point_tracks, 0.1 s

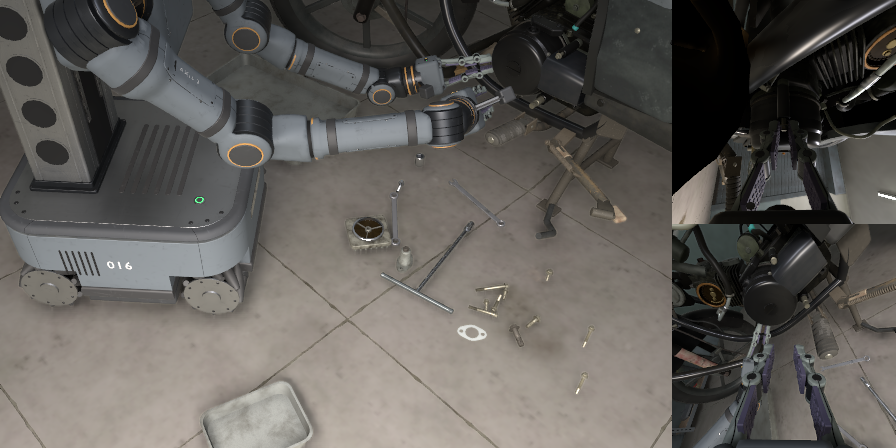R 279 -233 1383, 45 -30 84, 38 91 12, 26. L 321 -345 1567, 96 -17 -20, -25 -84 -48, 11. Camera 1190, 1 -70 -72
0: (461.7, 112.0, 1.282)
1: (476.4, 89.8, 1.380)
2: (485.1, 112.3, 1.386)
10: (428.4, 75.5, 1.591)
11: (482.1, 56.7, 1.559)
12: (484.4, 70.3, 1.574)

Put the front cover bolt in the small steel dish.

0: (461.7, 112.2, 1.282)
1: (476.4, 89.9, 1.380)
2: (485.1, 112.4, 1.386)
10: (427.1, 76.1, 1.589)
11: (481.0, 58.0, 1.558)
12: (483.0, 70.5, 1.572)
